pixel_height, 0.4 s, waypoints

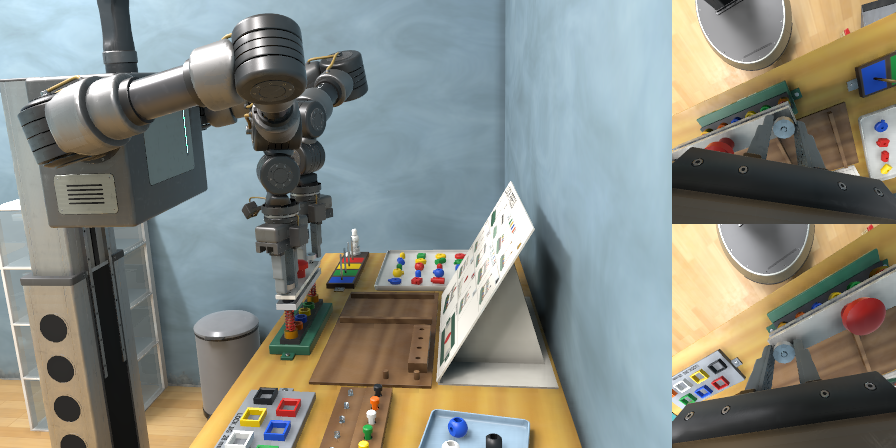R -113 372 1122, 0 100 0, 46 0 89, 27. L -78 370 1309, 0 100 0, 73 0 69, 30. Base. Camera 502, -1 23 97, 100 6 0

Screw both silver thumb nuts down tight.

R286283129500522500473 L309253132500522500470 B500500500
